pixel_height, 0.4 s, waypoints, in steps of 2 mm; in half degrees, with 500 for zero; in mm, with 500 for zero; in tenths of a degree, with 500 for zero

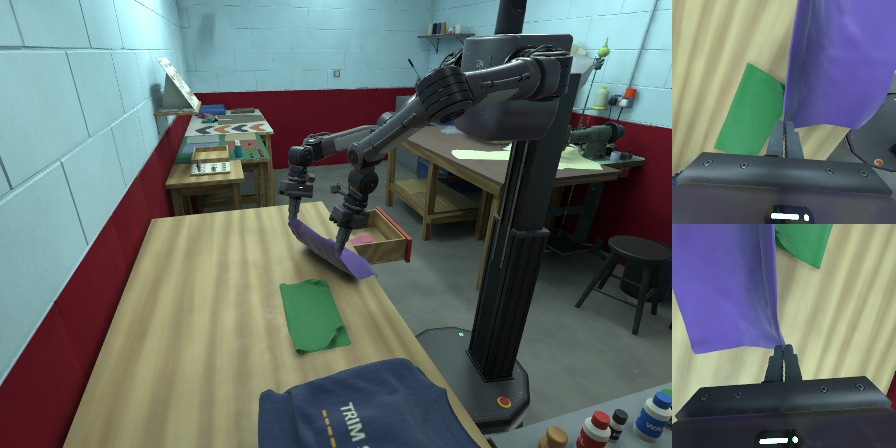R -150 522 1178, -14 94 -30, -77 -29 -57, 3. L 11 522 970, -31 95 -8, 74 29 60, 3. Base. Camera 1463, 0 42 91, 100 0 0

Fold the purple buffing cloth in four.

R294224454505500494503 L341254454504501494503
